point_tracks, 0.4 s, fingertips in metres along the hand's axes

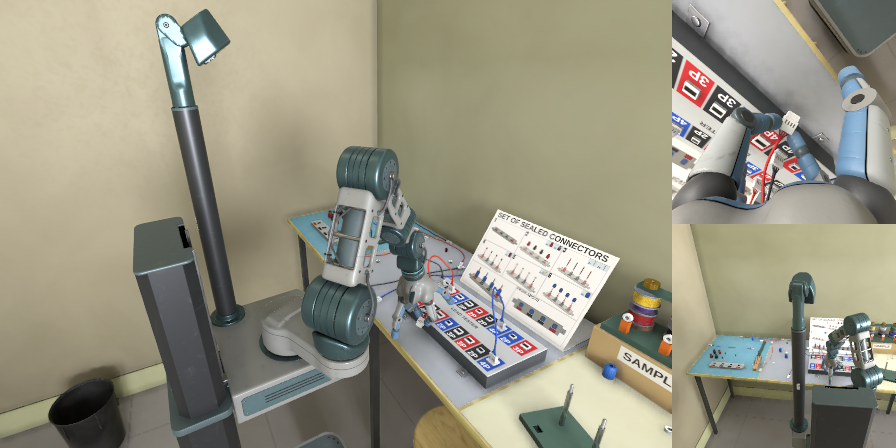R 249 266 1040, 27 84 48, -41 -35 84, 16, tips 0 -16 157, 97 0 156, 0 19 157, -98 0 155. Base. Camera 731, -5 -91 -40
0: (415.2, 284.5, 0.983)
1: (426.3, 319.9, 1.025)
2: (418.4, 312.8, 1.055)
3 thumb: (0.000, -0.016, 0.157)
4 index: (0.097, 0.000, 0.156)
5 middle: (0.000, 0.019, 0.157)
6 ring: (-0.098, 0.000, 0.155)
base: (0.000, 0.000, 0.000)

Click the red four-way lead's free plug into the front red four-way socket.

0: (415.0, 285.8, 0.983)
1: (424.8, 319.6, 1.031)
2: (420.2, 315.2, 1.050)
3 thumb: (0.000, -0.012, 0.156)
4 index: (0.098, 0.000, 0.155)
5 middle: (0.000, 0.010, 0.153)
6 ring: (-0.099, 0.000, 0.155)
